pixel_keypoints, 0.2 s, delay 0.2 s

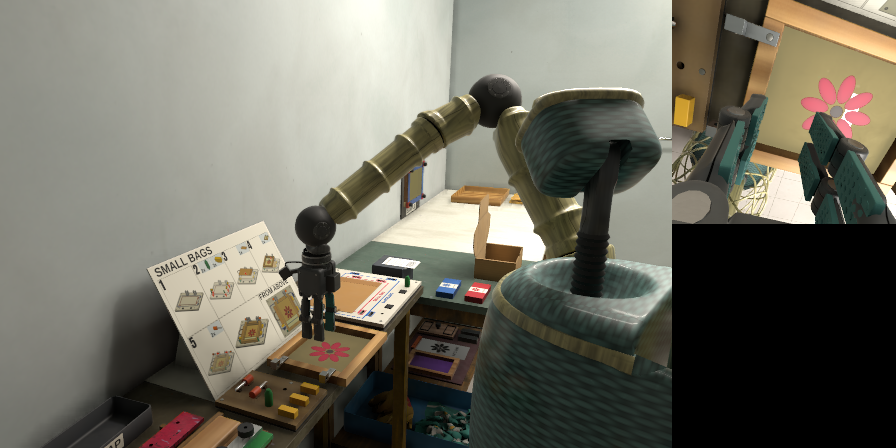R -38 228 1152, 2 97 26, 43 -24 87, 41. Camera 595, -1 -97 -25

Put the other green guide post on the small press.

R453599422448690422463670425
